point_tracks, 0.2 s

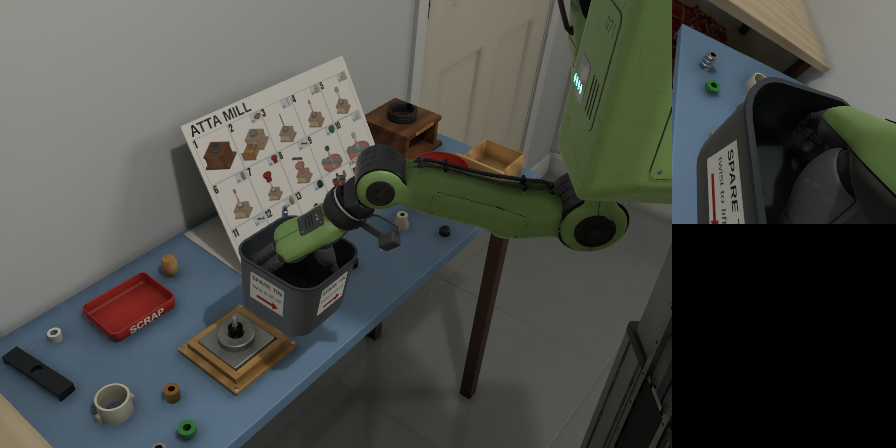R -53 84 1034, -6 64 77, -98 11 -17, 96, tips 20 -12 123, 22 122 115, 4 122 121, -10 40 66. Base. Camera 861, 2 -79 -61
0: (302.0, 228.4, 0.941)
1: (337.5, 273.9, 1.044)
2: (261.5, 283.3, 1.024)
3: (0.020, -0.012, 0.123)
4: (0.022, 0.122, 0.115)
5: (0.004, 0.122, 0.121)
6: (-0.010, 0.040, 0.066)
base: (0.000, 0.000, 0.000)

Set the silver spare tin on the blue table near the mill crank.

0: (302.2, 228.0, 0.941)
1: (337.7, 273.6, 1.043)
2: (261.6, 283.0, 1.023)
3: (0.021, -0.032, 0.113)
4: (0.024, 0.131, 0.109)
5: (0.002, 0.134, 0.115)
6: (-0.010, 0.040, 0.067)
base: (0.000, 0.000, -0.003)
